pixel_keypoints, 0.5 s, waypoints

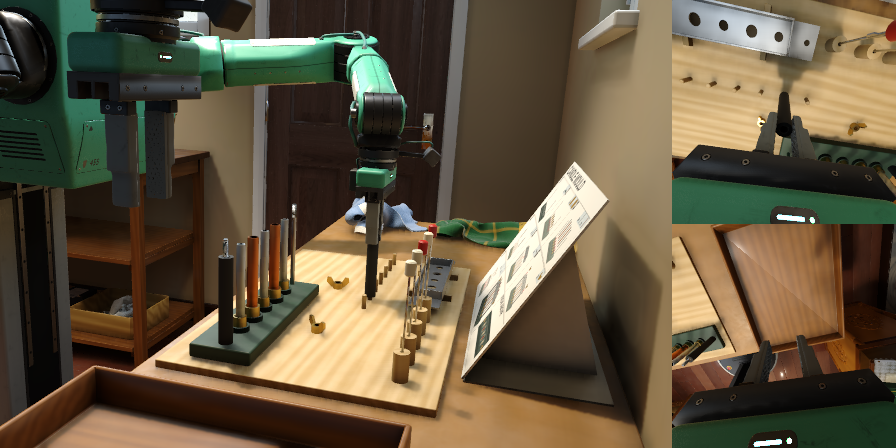R -162 -30 516, -4 97 23, -33 20 -92, 34. L 66 20 1074, -4 97 23, -27 21 -94, 19. Base. Camera 387, 4 -97 -22

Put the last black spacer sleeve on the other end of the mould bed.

R302223500 L521312476517419485520417469 B500500500
